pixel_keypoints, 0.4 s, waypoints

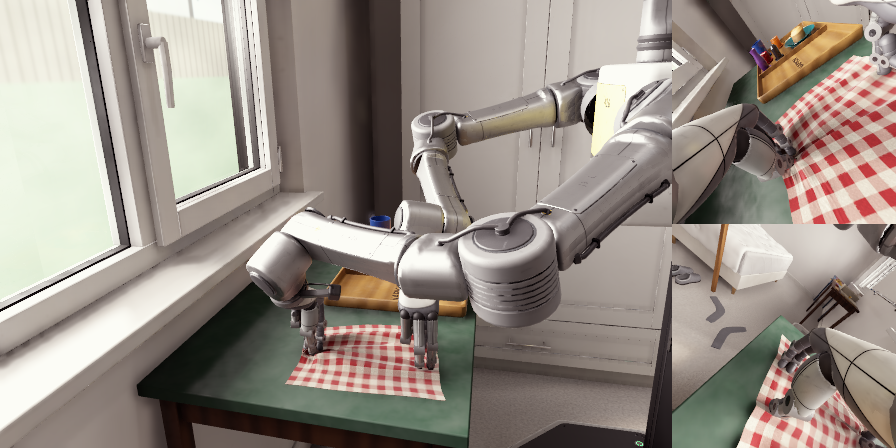R 157 224 873, 4 96 28, -17 29 -94, 50, tips 13 18 134, 26 84 136, 7 84 135, -11 43 71. L -43 226 910, 5 95 30, -17 30 -94, 0, tips 18 -46 132, 27 -57 135, 5 -56 134, -11 -46 60. Base. Camera 1242, -5 -96 -29

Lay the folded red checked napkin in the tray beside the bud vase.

R588577493587655498587689487t499495500i500505500m500504500r500500500 L470580495473674495476666495t502480491i495512495m501510495r500500501 B500500500
